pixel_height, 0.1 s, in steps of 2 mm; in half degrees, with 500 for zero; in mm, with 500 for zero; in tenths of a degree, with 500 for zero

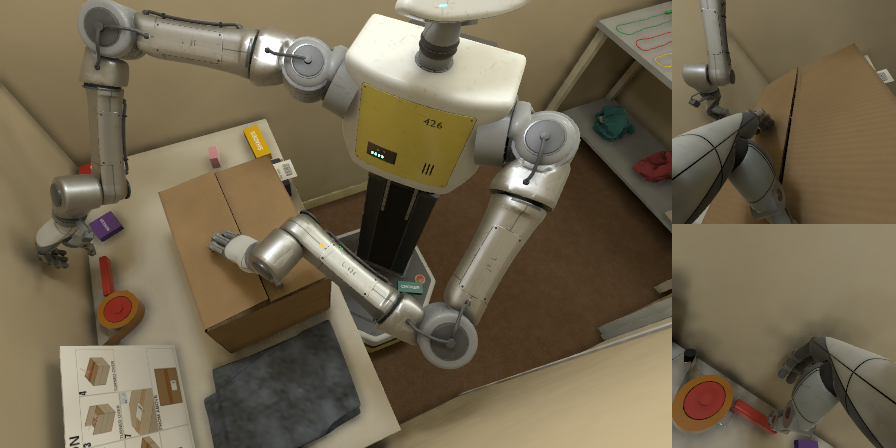R -630 889 398, 0 100 0, -92 0 -38, 48, tips 13 18 134, 25 83 135, 7 83 135, -11 83 131. L -180 845 365, -1 100 0, 84 1 -55, 104, tips 6 39 114, 24 -142 111, 6 -143 112, -11 -143 108. Base. Camera 1886, 2 87 49, 100 -2 0

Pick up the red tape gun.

R076256498500500500499t500500500m500499500r500499499 L251263519500500499500t500498501i500500500m500501501r500500500 B500500500
